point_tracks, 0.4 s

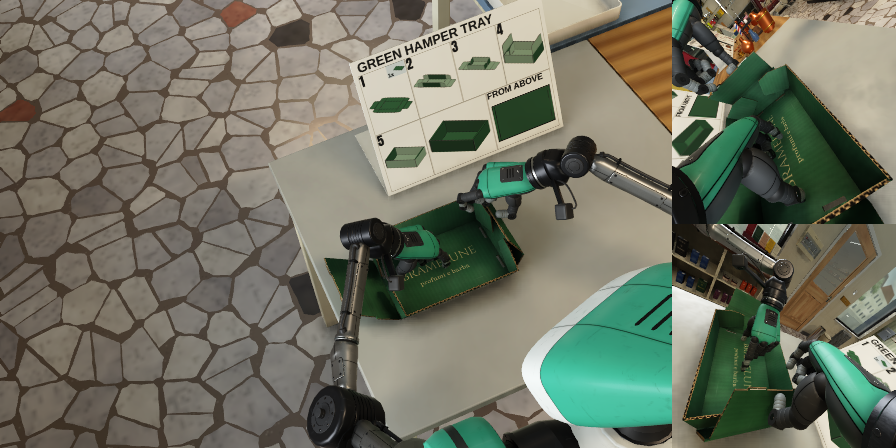R 278 -19 1435, -15 52 84, -98 -18 -6, 25, tips 17 19 106, 17 75 108, 6 44 74, -10 40 66, -21 39 59. L 171 96 1497, 11 54 84, -93 36 -10, 57, tips 15 2 124, 15 -96 125, 6 -44 74, -10 -40 66, -21 -39 59. Base. Camera 1327, -12 -55 -83
0: (503.2, 176.8, 1.334)
1: (493.7, 215.1, 1.436)
2: (470.6, 210.9, 1.434)
3: (0.017, 0.019, 0.106)
4: (0.017, 0.075, 0.108)
5: (0.006, 0.044, 0.074)
6: (-0.010, 0.040, 0.066)
7: (-0.021, 0.039, 0.059)
10: (420.6, 240.3, 1.397)
11: (404.0, 278.9, 1.493)
12: (439.6, 264.6, 1.501)
13: (0.015, 0.002, 0.124)
14: (0.015, -0.096, 0.125)
15: (0.006, -0.044, 0.074)
16: (-0.010, -0.040, 0.066)
17: (-0.021, -0.039, 0.059)
base: (0.000, 0.000, 0.000)

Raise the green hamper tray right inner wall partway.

0: (502.9, 176.8, 1.340)
1: (493.7, 215.1, 1.442)
2: (470.1, 210.8, 1.439)
3: (0.017, 0.018, 0.107)
10: (422.4, 243.5, 1.411)
11: (407.6, 281.2, 1.506)
12: (436.2, 270.0, 1.514)
13: (0.015, -0.003, 0.125)
14: (0.015, -0.095, 0.125)
15: (0.006, -0.044, 0.075)
17: (-0.022, -0.040, 0.059)
